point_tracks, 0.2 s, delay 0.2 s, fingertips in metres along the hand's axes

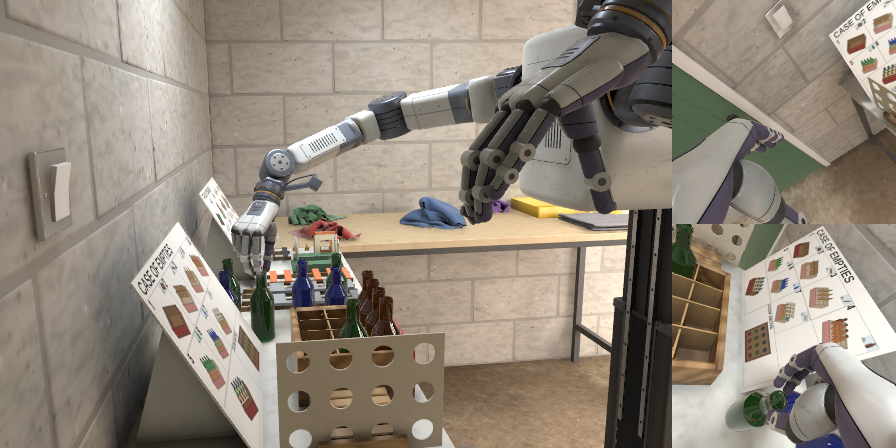R -155 90 1211, 1 99 17, -39 16 -91, 25, tips 15 27 125, 24 67 125, 7 66 126, -10 41 66, -21 39 60. L 172 -18 497, 2 98 19, 99 -4 12, 96, tips 15 12 123, 21 -106 124, 4 -106 125, -13 -107 122, -28 -104 102. Base. Camera 467, -2 -98 -19
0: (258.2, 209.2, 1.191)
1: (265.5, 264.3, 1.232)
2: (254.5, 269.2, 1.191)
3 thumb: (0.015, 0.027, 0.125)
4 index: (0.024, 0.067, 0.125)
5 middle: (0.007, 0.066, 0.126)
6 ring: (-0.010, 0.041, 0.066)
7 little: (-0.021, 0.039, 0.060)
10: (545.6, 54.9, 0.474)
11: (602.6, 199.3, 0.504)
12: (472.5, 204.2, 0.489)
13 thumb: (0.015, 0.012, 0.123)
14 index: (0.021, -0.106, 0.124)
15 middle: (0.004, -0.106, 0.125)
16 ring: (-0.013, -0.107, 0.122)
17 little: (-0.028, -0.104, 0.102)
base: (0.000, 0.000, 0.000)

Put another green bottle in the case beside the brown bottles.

0: (258.4, 215.0, 1.193)
1: (263.1, 270.9, 1.225)
2: (257.1, 273.7, 1.203)
3 thumb: (0.015, 0.030, 0.124)
4 index: (0.024, 0.061, 0.125)
5 middle: (0.007, 0.062, 0.125)
6 ring: (-0.010, 0.040, 0.065)
7 little: (-0.022, 0.039, 0.059)
10: (545.8, 54.7, 0.474)
11: (602.8, 199.1, 0.504)
12: (472.7, 204.0, 0.489)
